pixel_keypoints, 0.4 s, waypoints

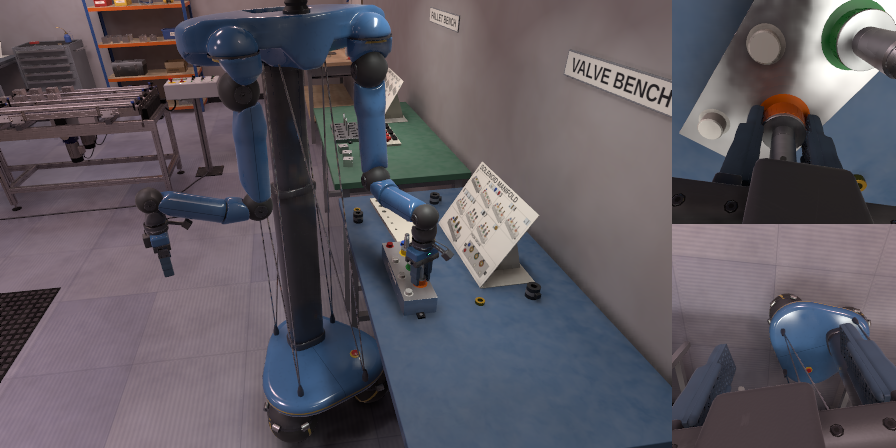R -528 123 1389, 3 85 52, -39 -47 79, 94. L 266 171 1399, 3 86 51, 84 -31 46, 35. Base. Camera 959, -3 -86 -52

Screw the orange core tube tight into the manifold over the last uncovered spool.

R322509500 L585532500591574502574586498 B500500500
